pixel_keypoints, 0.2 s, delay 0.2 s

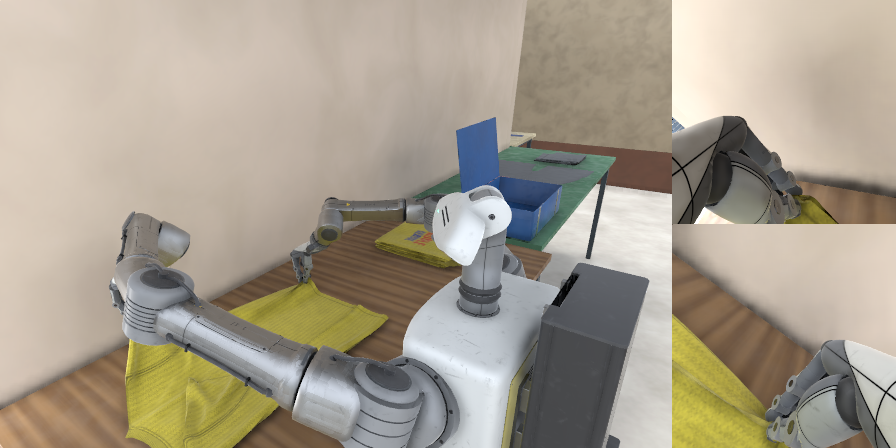R -106 178 1430, 2 93 36, -77 -22 60, 0, tips 17 43 135, 26 55 136, 9 56 136, -11 51 131. L -514 213 1113, -8 89 44, 99 5 9, 0, tips 17 -43 134, 25 -55 136, 6 -54 136, -11 -51 132. Base. Camera 741, -2 -93 -36

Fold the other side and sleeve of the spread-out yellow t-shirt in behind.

R467528494472580492466576496t505538481i493478489m496488494r500501500 L297554476306617476298615477t505465483i494523489m500511494r500500500 B500500500
